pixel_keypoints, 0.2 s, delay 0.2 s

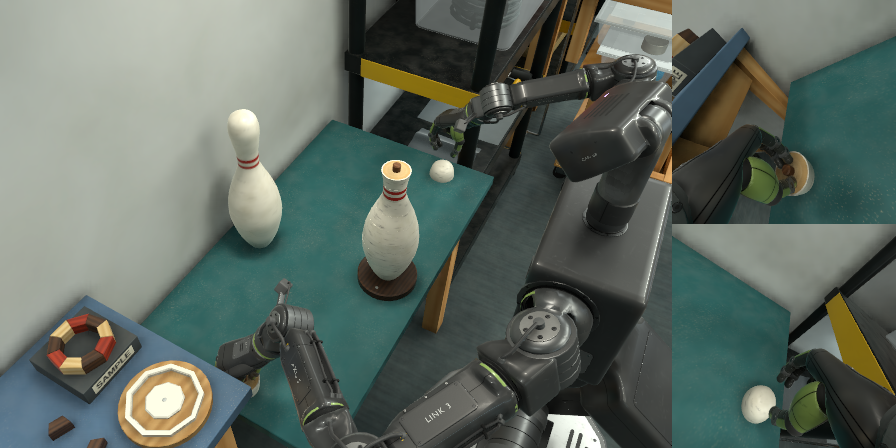R 281 -193 1582, 2 68 74, -71 -51 49, 34, tips 15 22 124, 24 71 125, 7 71 125, -10 40 66, -22 39 59. L -181 294 1202, 1 68 73, 100 -1 0, 17, tips 15 -31 125, 23 -62 126, 6 -63 125, -10 -40 66, -21 -39 60. Base. Camera 1128, -1 -68 -74

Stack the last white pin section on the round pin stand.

R613330500615393501600380499t500500500i500501500m500500500r500500500l500500500 L399674500412723500402723500t500496500i500509500m500507500r500500499l500500499 B500500500
